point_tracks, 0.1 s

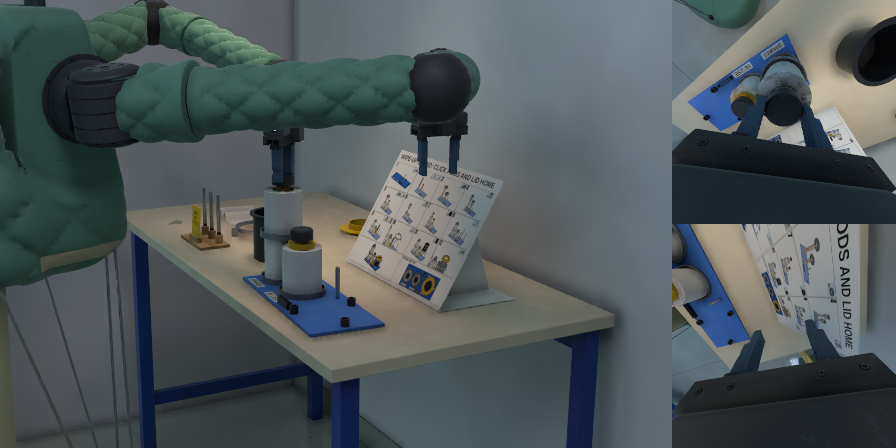R 215 -116 2182, 0 97 24, 94 -8 34, 58. L -116 -108 2280, 0 97 24, 33 -23 92, 49. Base. Camera 697, 0 -97 -24
0: (438.6, 111.1, 2.153)
1: (420.3, 169.2, 2.169)
2: (453.8, 166.7, 2.195)
10: (281.4, 119.5, 2.250)
11: (287.9, 171.0, 2.311)
12: (276.0, 176.7, 2.248)
base: (0.000, 0.000, 0.000)

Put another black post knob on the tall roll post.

0: (438.6, 111.2, 2.153)
1: (420.2, 169.2, 2.169)
2: (453.8, 166.8, 2.195)
10: (281.2, 120.2, 2.251)
11: (294.2, 171.6, 2.311)
12: (269.0, 177.3, 2.249)
